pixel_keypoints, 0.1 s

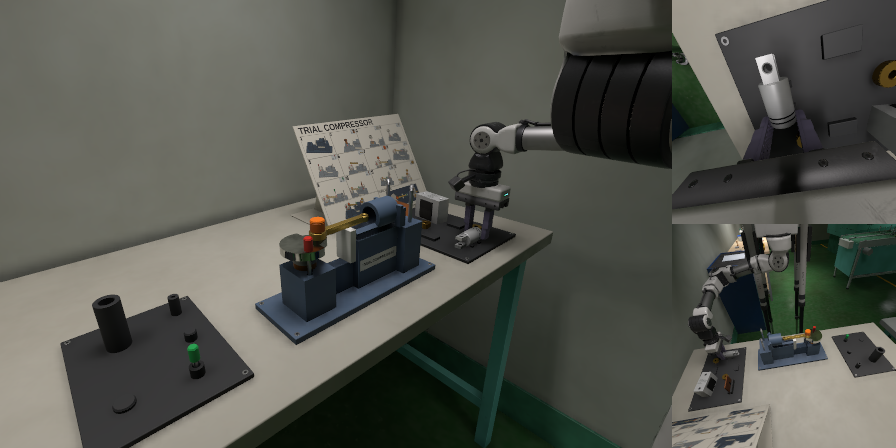R 342 18 892, 2 92 38, -64 -28 71, 33. Base. Camera 382, -2 -93 -38

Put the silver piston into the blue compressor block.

R646426491647502496632495487
